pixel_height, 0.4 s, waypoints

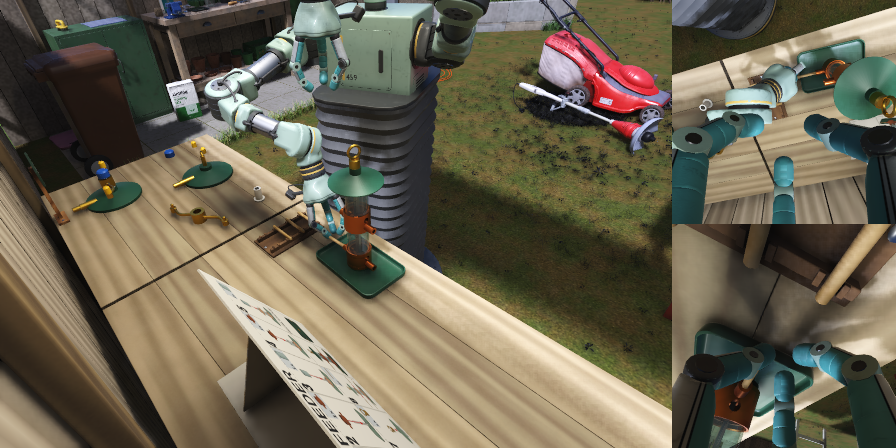R -52 632 789, 24 92 -31, 79 0 61, 18, tips 0 -17 147, 15 9 147, -14 9 146. L -47 263 822, -1 100 0, 83 0 -55, 39, tips 0 28 146, 24 -14 147, -24 -14 146. Base. Camera 663, -4 61 79, 100 7 0

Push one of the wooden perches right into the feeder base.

R320215061500499500499t500501500i500500500m500500499 L334082386500502500483t500490501i495503500m509505500 B500500500
